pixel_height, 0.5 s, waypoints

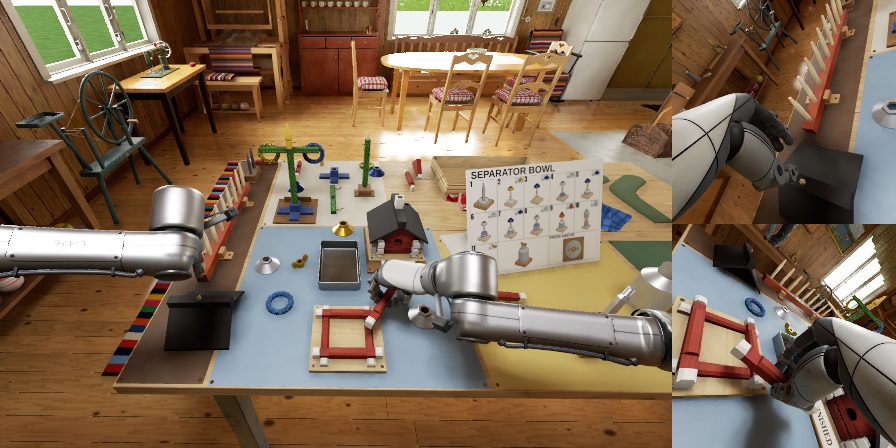R 112 563 441, -9 97 24, -83 -21 52, 13, tips 16 36 134, 25 65 135, 7 64 136, -11 47 60. L -315 492 472, 0 100 -4, 70 -3 -71, 27, tips 15 -29 134, 26 -72 136, 7 -73 135, -11 -44 71. Base. Head 0 38. Camera 645, 0 62 79, 100 0 0

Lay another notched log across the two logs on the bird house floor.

R376309085499459500487t501522492i498490496m499489495r500500500 L193267154500500500501t500501500m500500500r500501499 B500500500 E500500
